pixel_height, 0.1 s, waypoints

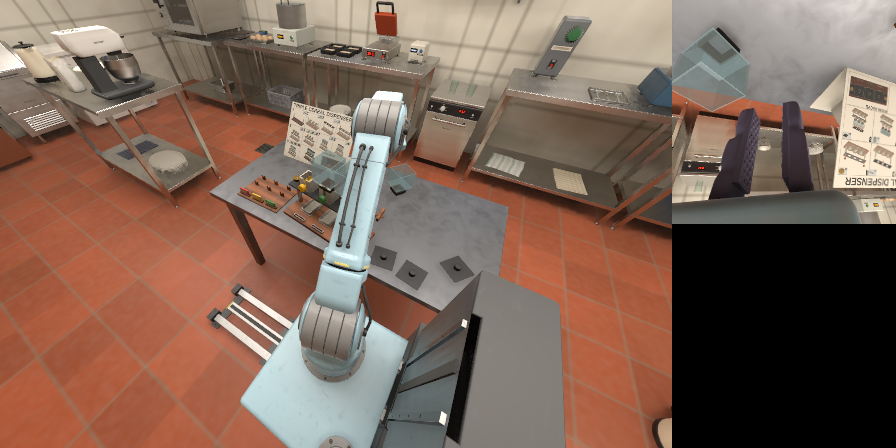R 182 514 793, -1 97 25, -100 1 -6, 20. Base. Camera 777, 0 76 65, 100 0 0

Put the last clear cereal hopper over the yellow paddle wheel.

R390164215507481501500 B500500500
